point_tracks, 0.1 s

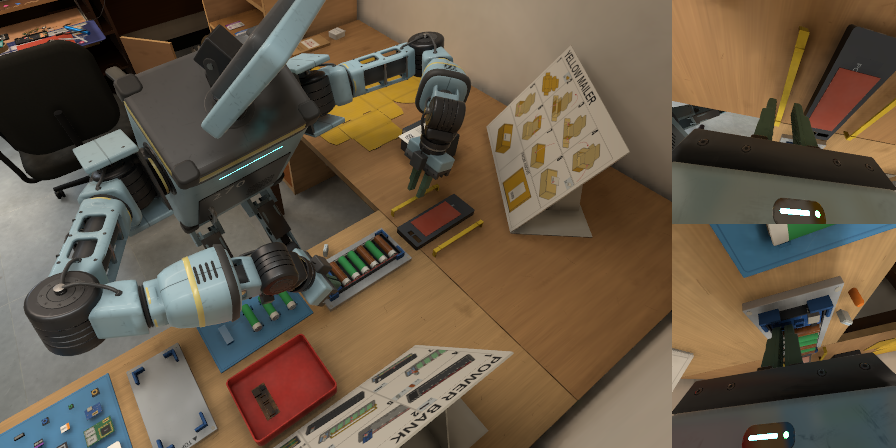R -7 128 891, 48 24 84, -57 -65 51, 4. L 205 -89 1042, -17 73 66, 57 62 -54, 22. Base. Camera 802, -4 -64 -77
0: (301.2, 274.4, 0.790)
1: (335.0, 286.0, 0.884)
2: (328.7, 278.0, 0.897)
10: (431.1, 147.7, 0.963)
11: (421.3, 192.8, 1.031)
12: (410.1, 183.2, 1.054)
base: (0.000, 0.000, 0.000)

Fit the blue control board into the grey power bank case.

0: (301.2, 275.5, 0.791)
1: (335.2, 288.2, 0.884)
2: (327.7, 278.6, 0.899)
